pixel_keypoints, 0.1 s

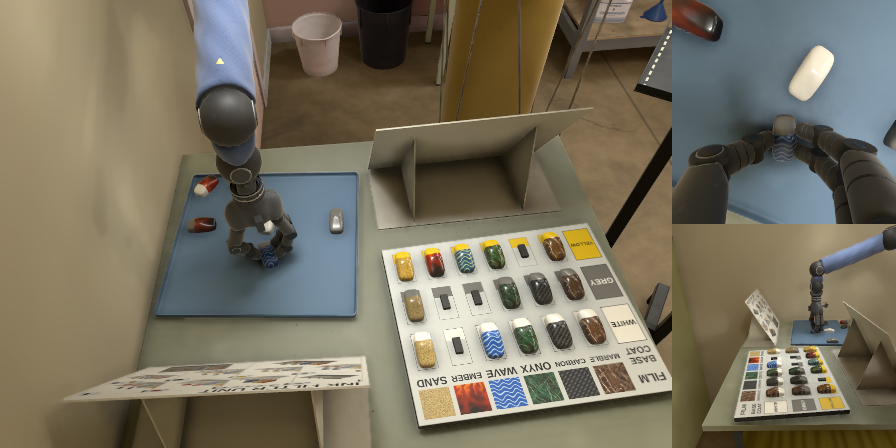R -149 53 1058, 6 61 79, 92 -33 18, 23, tips 0 -22 176, 15 23 178, -15 23 178. Base. Camera 886, -6 -61 -79

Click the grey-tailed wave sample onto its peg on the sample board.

R418481497423538499435531496t500526488i500479492m500480492 B500500500
